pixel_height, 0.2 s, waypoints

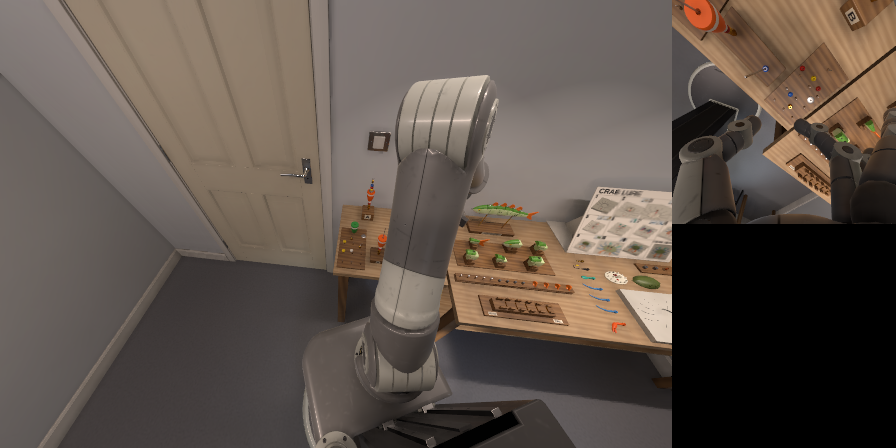R 360 664 490, 1 100 1, 80 -1 60, 44, tips 0 -44 176, 30 125 157, 0 24 178, -30 123 159. Camera 871, 0 77 64, 100 0 0

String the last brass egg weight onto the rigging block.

R434241178500518500486t500512500i500500500m500496500r500502498
